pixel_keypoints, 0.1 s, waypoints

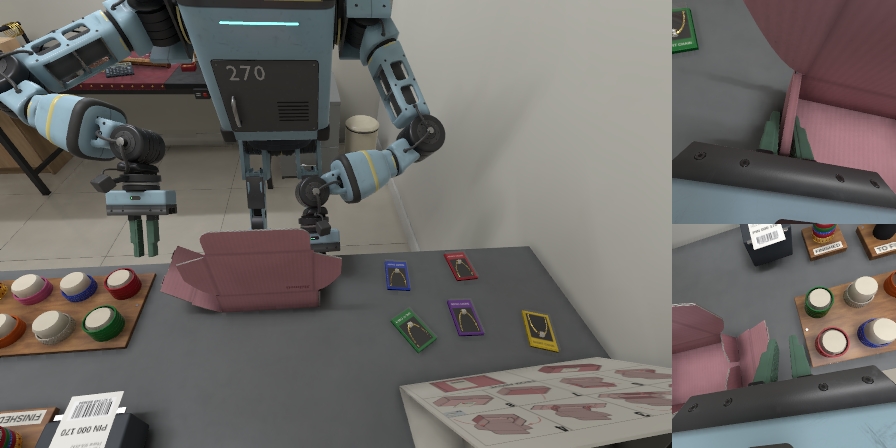R -384 54 615, 0 99 11, -100 1 -7, 16. L -42 136 706, 6 100 7, -100 6 -7, 14. Base. Camera 1374, 3 -72 -69

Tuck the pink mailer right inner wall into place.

R311494527324579528305580527 L478515512477591509488590508 B500500500
